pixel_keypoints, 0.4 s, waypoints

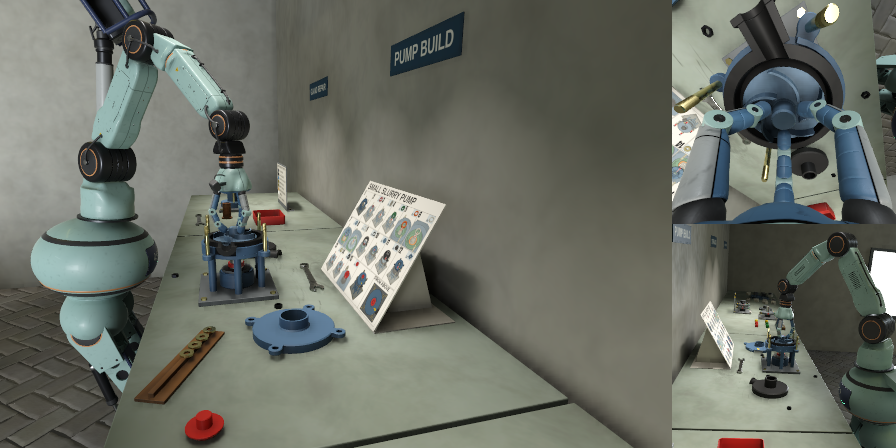R -260 5 1074, 0 98 22, -74 -15 66, 36, tips 0 -26 147, 22 13 147, -24 14 147. Base. Camera 1258, 1 -98 -22

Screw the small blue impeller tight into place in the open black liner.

R396432500399504503398500496t500508497i490494496m510494496 B500500500
